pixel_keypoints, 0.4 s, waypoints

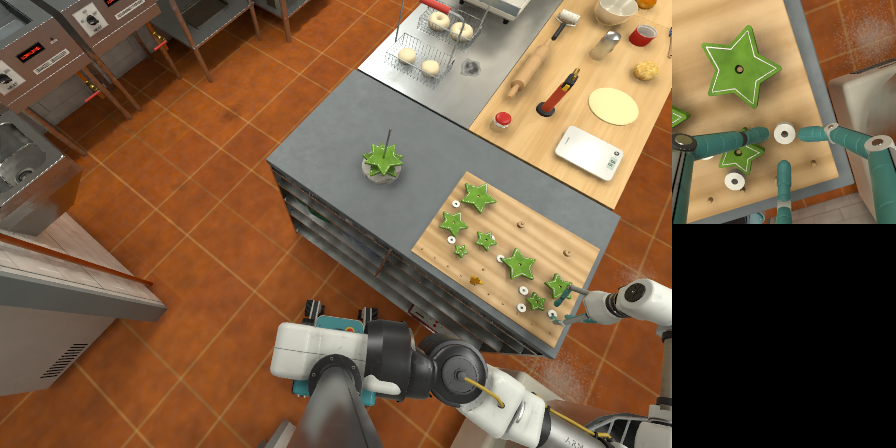R 687 273 932, 0 36 93, 5 93 -36, 35, tips 0 -24 199, 20 12 199, -21 12 199. Base. Camera 1027, -1 -36 -93

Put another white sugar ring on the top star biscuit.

R742627538712617535717648532t500500500i500500500m500500500 B500500500
